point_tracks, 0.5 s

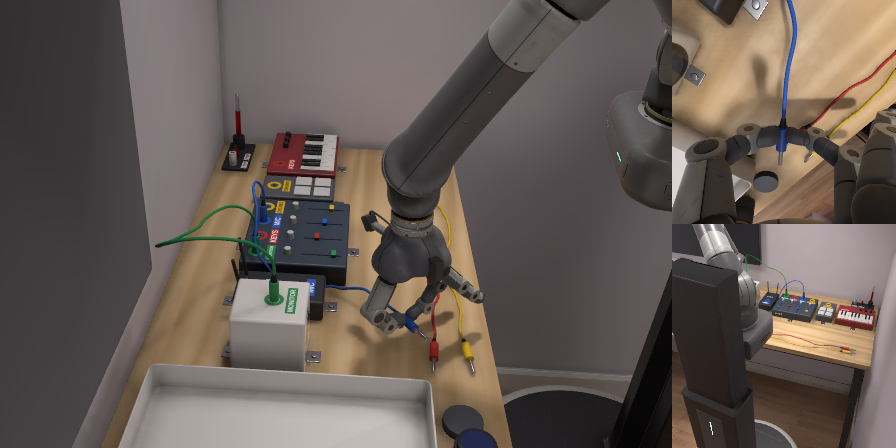R 108 150 1093, 1 83 56, 82 -32 47, 5, tips 0 -17 157, 30 121 160, 0 12 160, -30 123 159. Base. Camera 1564, 4 -84 -54
0: (408.5, 257.5, 1.026)
1: (398.3, 322.8, 1.087)
2: (411.0, 316.5, 1.099)
3: (0.000, -0.017, 0.157)
4: (0.030, 0.121, 0.160)
5: (0.000, 0.012, 0.160)
6: (-0.030, 0.123, 0.159)
base: (0.000, 0.000, 0.000)

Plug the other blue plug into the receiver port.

0: (397.1, 235.6, 1.004)
1: (380.4, 292.7, 1.083)
2: (390.6, 287.6, 1.092)
3: (0.000, -0.002, 0.149)
4: (0.030, 0.126, 0.155)
5: (0.000, -0.013, 0.143)
6: (-0.030, 0.127, 0.155)
